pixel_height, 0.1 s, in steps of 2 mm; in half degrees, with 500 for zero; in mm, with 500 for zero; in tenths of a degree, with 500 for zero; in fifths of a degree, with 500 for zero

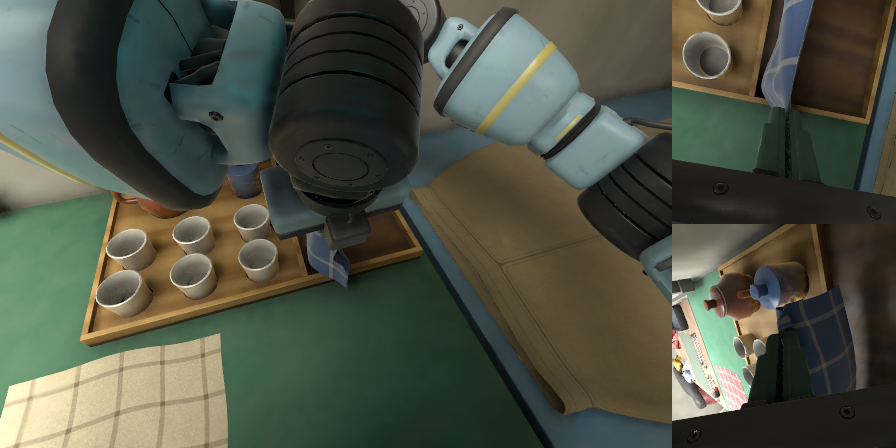R -57 269 414, -73 69 -1, 67 71 20, 2. L -7 266 227, -7 92 40, 96 -5 28, 2. Base. Head -5 49. Camera 1192, 0 76 65, 100 0 0

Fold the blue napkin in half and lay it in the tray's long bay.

R292122461500500500501 L319203463500500500501 E500500
